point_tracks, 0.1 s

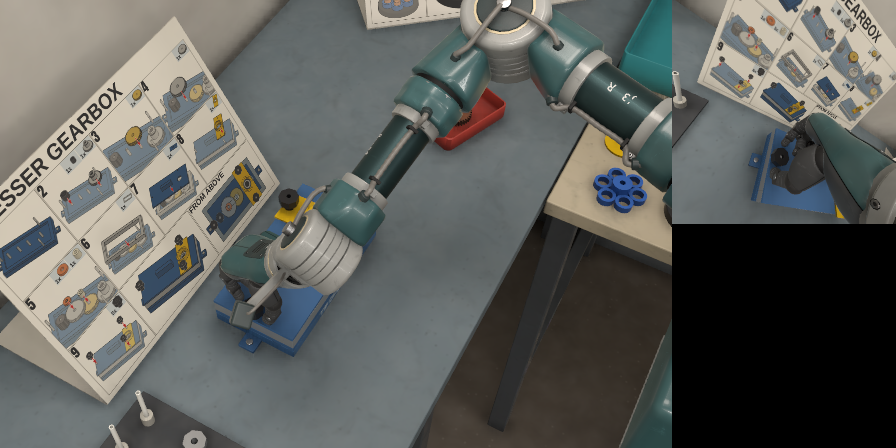R -106 104 1143, 0 61 79, -75 -52 41, 23, tips 15 21 124, 15 74 125, 6 43 73, -10 40 65, -21 39 58. Base. Camera 1043, 0 -61 -79
0: (244.8, 248.7, 1.048)
1: (264.3, 313.2, 1.134)
2: (240.6, 294.7, 1.152)
3: (0.015, 0.021, 0.124)
4: (0.015, 0.074, 0.125)
5: (0.006, 0.043, 0.073)
6: (-0.010, 0.040, 0.065)
7: (-0.021, 0.039, 0.058)
base: (0.000, 0.000, 0.000)

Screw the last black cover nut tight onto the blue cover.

0: (244.3, 248.1, 1.048)
1: (267.8, 306.8, 1.140)
2: (236.6, 299.8, 1.147)
4: (0.015, 0.073, 0.125)
5: (0.006, 0.044, 0.074)
6: (-0.010, 0.041, 0.065)
7: (-0.021, 0.039, 0.060)
